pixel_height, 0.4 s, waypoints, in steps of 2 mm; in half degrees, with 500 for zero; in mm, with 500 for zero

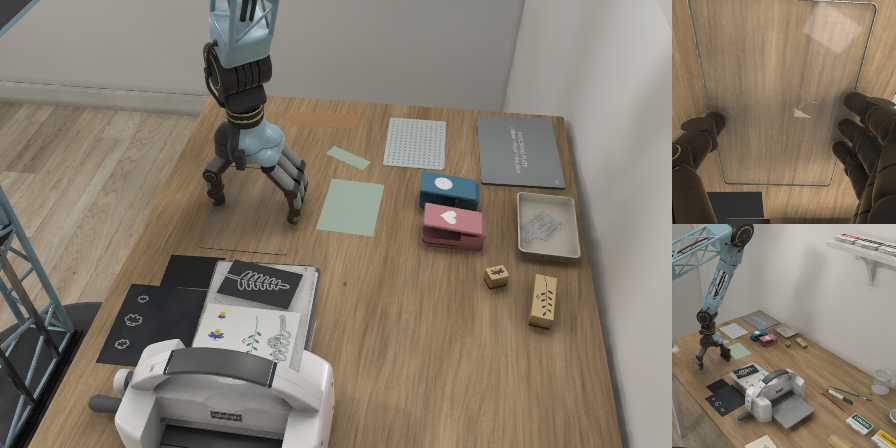R -154 773 851, 1 100 0, 99 -1 -14, 120, tips 0 -74 176, 30 69 178, 0 69 178, -30 69 178. Camera 1557, -1 70 71, 100 1 0

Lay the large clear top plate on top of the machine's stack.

R256197393500500502485t500525502i500488501m500487501r500488501
